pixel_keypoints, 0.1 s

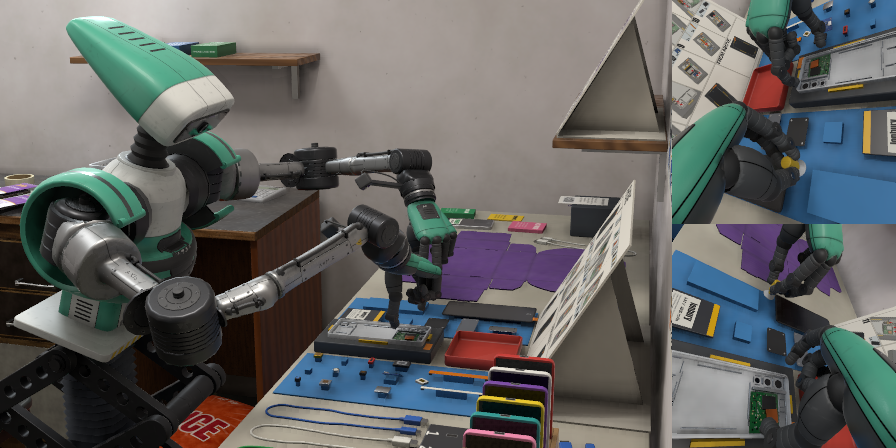R 122 152 1612, 7 94 33, 62 -30 73, 43, tips 15 7 118, 15 86 120, 6 43 74, -10 41 66, -21 39 59. L 161 97 1757, 1 97 25, -30 -23 92, 4, tips 15 -36 125, 25 -55 126, 6 -56 125, -10 -43 56, -22 -41 51. Base. Camera 614, -2 -97 -25

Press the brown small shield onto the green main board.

R567534500558644501583625497t500501500i500500500m500500499r500501500l500500500 L587483500585576499588579501t502488496i497508497m500505497r500500500l501501501 B500500500
